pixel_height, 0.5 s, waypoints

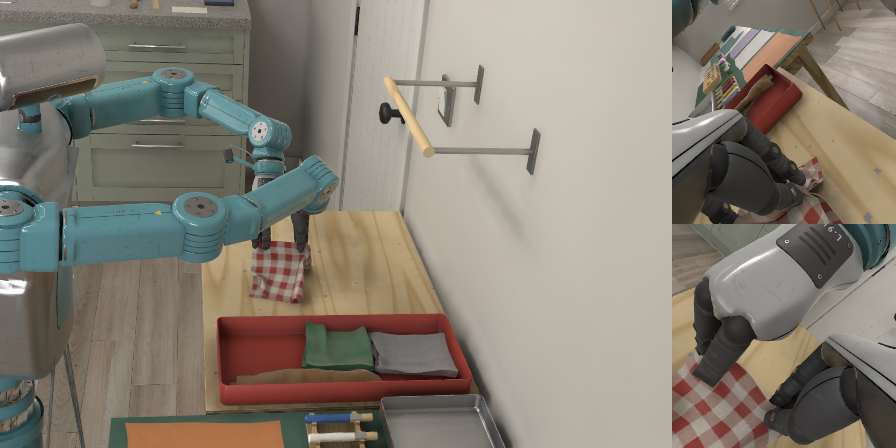R -5 928 1689, 0 100 1, -8 0 100, 0, tips 14 36 124, 18 50 125, 5 48 124. L -86 929 1681, 0 100 1, -8 -1 100, 0, tips 12 -36 125, 24 -46 124, 4 -50 126. Base. Camera 1019, 3 46 89, 100 -8 0

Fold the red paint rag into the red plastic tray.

R300222137500498500500t503520493i501487494m499496498 L260222137500498500500t505475490i496510495m501509496 B500500500
